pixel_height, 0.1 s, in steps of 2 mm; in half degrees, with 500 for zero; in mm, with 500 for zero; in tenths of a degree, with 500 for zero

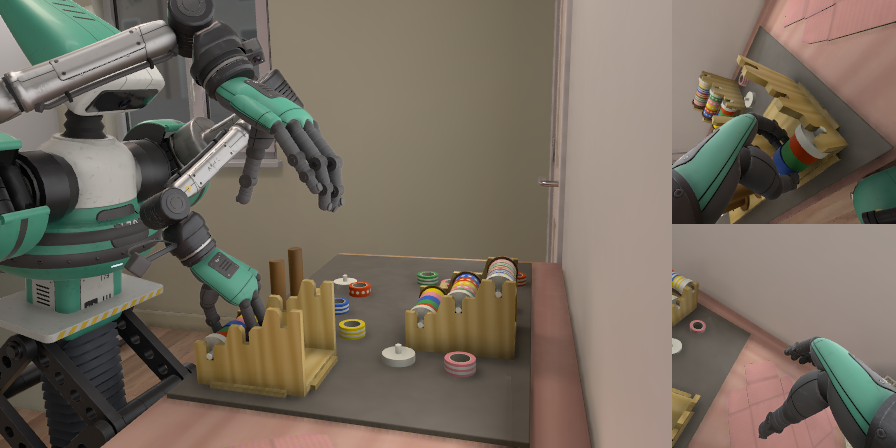R -59 102 662, 0 100 0, 91 0 -41, 96, tips 15 -12 123, 21 106 124, 4 106 125, -13 107 122, -28 104 102. L -173 346 866, -6 93 36, -94 -18 30, 39, tips 15 -19 124, 24 -73 125, 6 -73 125, -10 -42 56, -22 -41 51. Base. Camera 1260, -1 20 98, 100 4 0

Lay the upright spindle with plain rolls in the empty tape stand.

R287195579 L233331458501500500501t500501500i500498500m500499500r500500500l500500500 B500500500
